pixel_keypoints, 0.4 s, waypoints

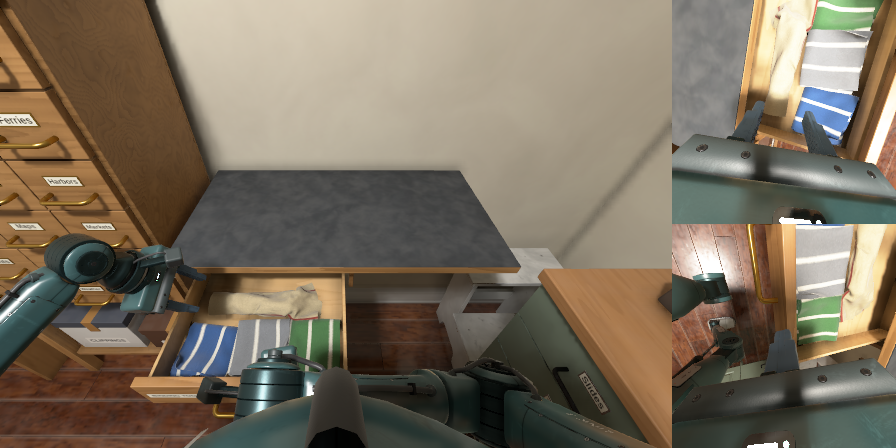R -77 276 450, -6 50 87, -17 -86 48, 0. L -288 140 557, 34 44 83, -1 88 -47, 54. Base. Head 0 42. Camera 1380, 0 -74 -67

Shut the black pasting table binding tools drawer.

R443780513452781510451754514 L305576500 B500500500
